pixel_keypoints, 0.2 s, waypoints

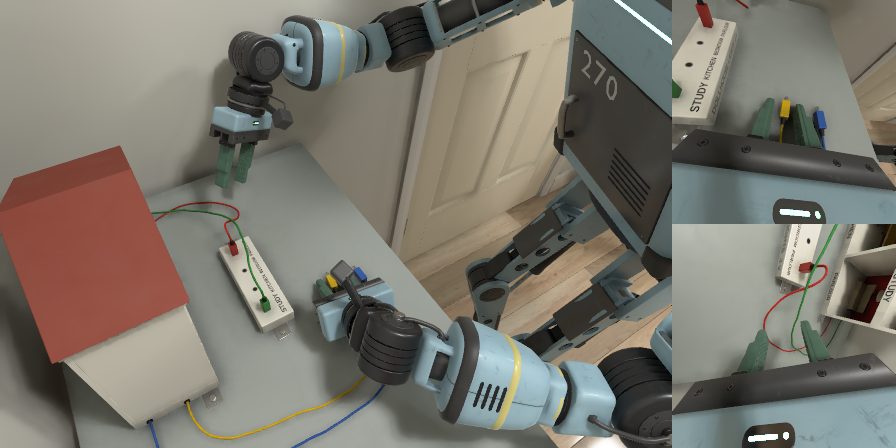R -184 -82 796, -27 90 35, -38 24 -89, 46. L -6 99 751, -35 -26 90, 92 -29 27, 28. Base. Camera 651, 2 -65 -76

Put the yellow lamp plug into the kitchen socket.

R409330500406426500385434499 L524636504501586498490592508 B500500500
